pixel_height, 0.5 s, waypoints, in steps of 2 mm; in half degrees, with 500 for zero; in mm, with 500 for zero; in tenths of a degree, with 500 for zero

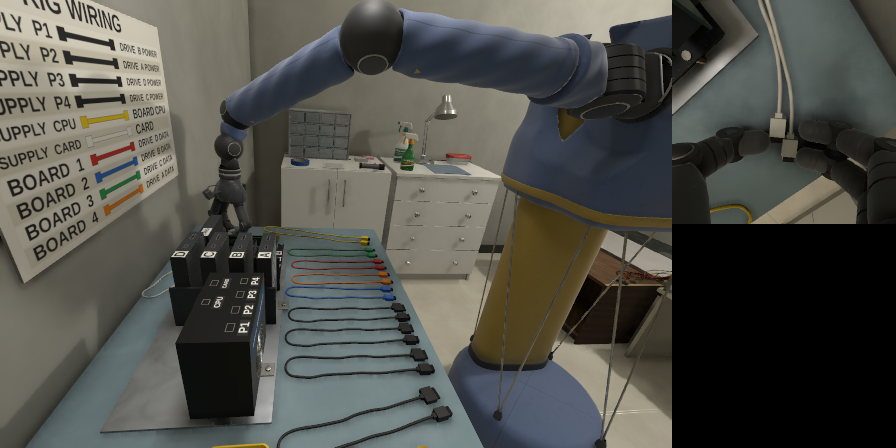R -293 428 833, -3 100 -5, -80 0 60, 26, tips 0 -25 159, 15 23 160, -15 24 160. Base. Camera 1231, 3 41 91, 100 -7 0

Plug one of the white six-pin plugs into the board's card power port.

R233232402500501500499i500501500m500500500 B500500500
